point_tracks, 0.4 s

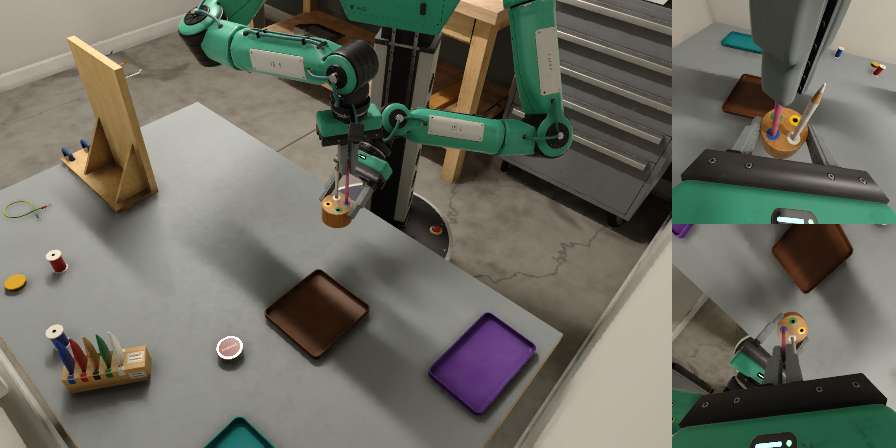R 22 -111 970, -1 71 71, -96 18 -20, 6. L 5 -40 1037, -53 84 -9, -78 -45 43, 64. Base. Camera 1618, 3 -71 -71
0: (348.4, 112.4, 0.885)
1: (352.7, 164.8, 0.973)
2: (339.9, 166.9, 0.968)
10: (368.1, 155.4, 1.048)
11: (321.8, 194.8, 1.056)
12: (353.8, 212.5, 1.019)
base: (0.000, 0.000, 0.000)

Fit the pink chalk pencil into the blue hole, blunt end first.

0: (348.0, 117.1, 0.892)
1: (350.8, 168.9, 0.979)
2: (341.0, 170.5, 0.975)
10: (368.2, 155.3, 1.048)
11: (323.7, 195.7, 1.053)
12: (351.8, 211.3, 1.021)
